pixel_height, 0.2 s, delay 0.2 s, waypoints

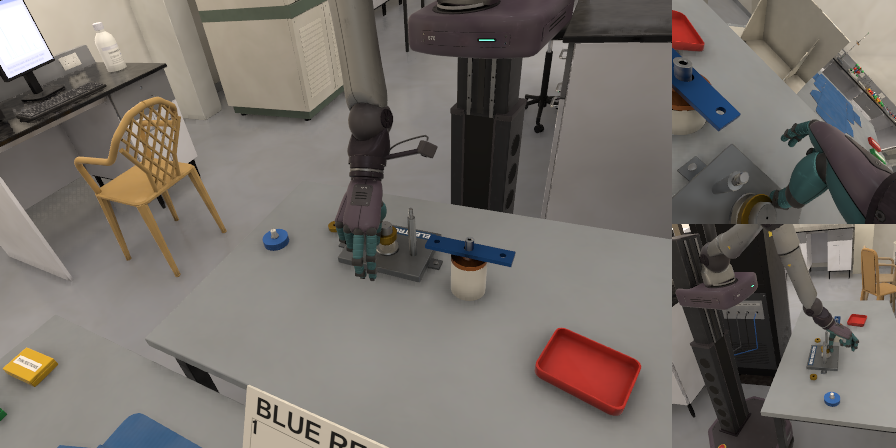R -11 521 594, 0 100 0, -32 -1 -95, 74, tips 7 6 124, 24 95 126, 6 94 125, -10 40 66, -21 39 59. Base. Camera 578, -9 60 80, 99 15 0

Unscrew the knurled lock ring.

R387249056500500500507t513492500i500500499m500501500l500500500 B500500500
